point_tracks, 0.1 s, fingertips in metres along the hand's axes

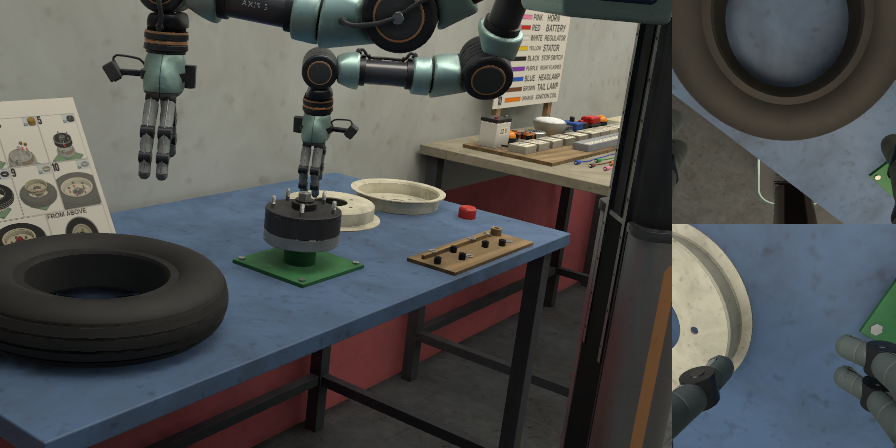R -45 -87 1809, -6 91 42, -18 40 -90, 67, tips 0 -43 145, 12 42 146, -12 42 146. L -245 -94 1258, -9 96 27, -3 -27 96, 126, tips 0 75 145, 12 -74 147, -12 -74 147. Base. Camera 528, 9 -96 -27
0: (315.9, 123.8, 1.759)
1: (317.2, 172.6, 1.848)
2: (308.5, 188.2, 1.770)
3 thumb: (0.000, -0.043, 0.145)
4 index: (0.012, 0.042, 0.146)
5 middle: (-0.012, 0.042, 0.146)
10: (164.2, 71.0, 1.226)
11: (168.8, 146.7, 1.329)
12: (152.3, 167.5, 1.188)
13 thumb: (0.000, 0.075, 0.145)
14 index: (0.012, -0.074, 0.147)
15 middle: (-0.012, -0.074, 0.147)
base: (0.000, 0.000, 0.000)

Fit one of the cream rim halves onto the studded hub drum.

0: (314.7, 130.9, 1.812)
1: (321.3, 176.8, 1.904)
2: (306.6, 193.0, 1.829)
10: (164.1, 71.1, 1.227)
11: (168.8, 146.7, 1.329)
12: (152.3, 167.6, 1.189)
